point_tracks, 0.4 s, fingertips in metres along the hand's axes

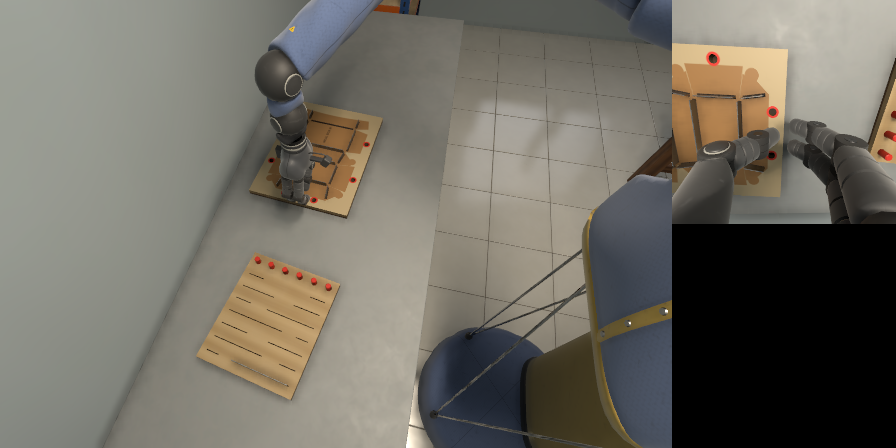R -88 -90 1001, 3 50 87, -33 82 -46, 10, tips 0 -17 177, 15 16 178, -15 16 178. Base. Camera 904, -4 -50 -86
0: (296.3, 160.0, 0.897)
1: (303.9, 184.7, 1.008)
2: (299.7, 193.5, 0.994)
3 thumb: (0.000, -0.017, 0.177)
4 index: (0.015, 0.016, 0.178)
5 middle: (-0.015, 0.016, 0.178)
base: (0.000, 0.000, 0.000)

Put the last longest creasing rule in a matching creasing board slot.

0: (282.8, 203.5, 0.835)
1: (292.6, 224.8, 0.946)
2: (287.8, 234.8, 0.932)
3 thumb: (0.000, -0.017, 0.176)
base: (0.000, 0.000, 0.001)
